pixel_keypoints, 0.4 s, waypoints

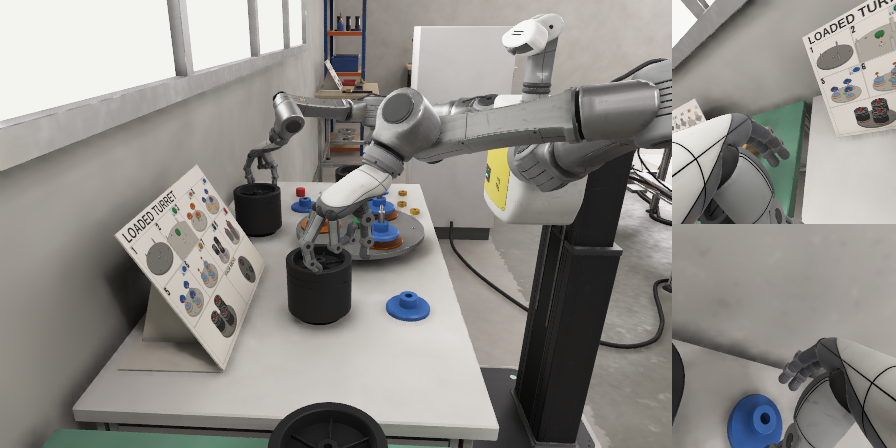R -240 -141 1572, 1 93 37, -89 -16 43, 72, tips 11 7 134, 26 95 135, 7 95 136, -11 43 71. L 5 50 759, 0 93 38, 87 -19 45, 71, tips 12 -8 134, 26 -94 135, 7 -94 136, -11 -44 71. Base. Camera 568, 0 -93 -38

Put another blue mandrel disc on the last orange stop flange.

R422382507436438505411432508t500500500i500500500m500500500r500500500 L502436499529536501476555498t500500500i500500500m500500500r500500499 B501500500
